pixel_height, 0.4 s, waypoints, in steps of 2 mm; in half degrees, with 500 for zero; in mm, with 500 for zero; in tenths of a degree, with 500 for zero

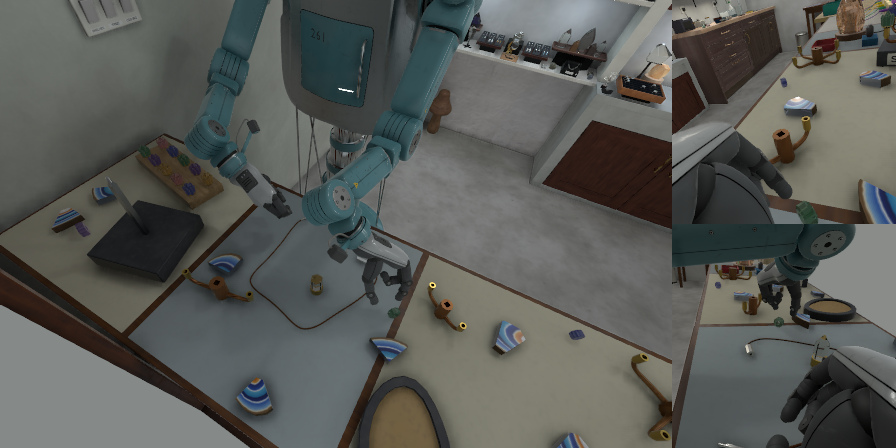R -87 536 486, 52 83 22, 43 -3 -90, 6, tips 18 32 106, 18 62 107, 6 44 74. L 129 536 262, 8 88 -46, -99 0 -17, 20, tips 15 -22 124, 15 -71 125, 6 -44 75. Base. Camera 1415, 4 77 63, 100 -6 0

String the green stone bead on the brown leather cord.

R294213428499487509501t500499500i500500501m500500501 L386295439500500500501t500500500i501499500m500500500 B500500500
